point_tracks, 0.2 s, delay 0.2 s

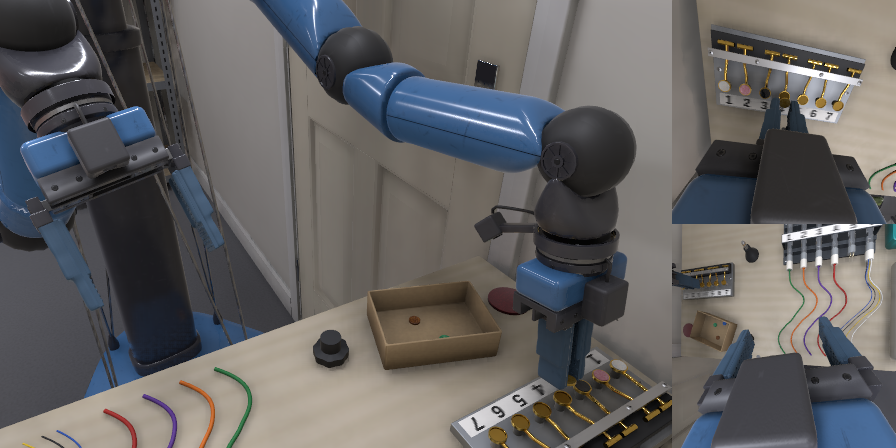R -151 34 409, 45 89 6, -78 43 -46, 94. L 228 145 498, 9 92 38, -88 25 -41, 14. Camera 443, 0 -86 -52
0: (83.8, 133.8, 0.402)
1: (214.4, 233.5, 0.436)
2: (84.2, 297.4, 0.383)
10: (571.4, 260.2, 0.452)
11: (548.6, 372.5, 0.490)
12: (571.7, 360.0, 0.505)

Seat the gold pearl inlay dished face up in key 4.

0: (84.0, 134.1, 0.402)
1: (214.6, 233.7, 0.436)
2: (84.5, 297.7, 0.383)
10: (570.1, 266.9, 0.456)
11: (548.5, 377.2, 0.495)
12: (569.4, 365.8, 0.507)
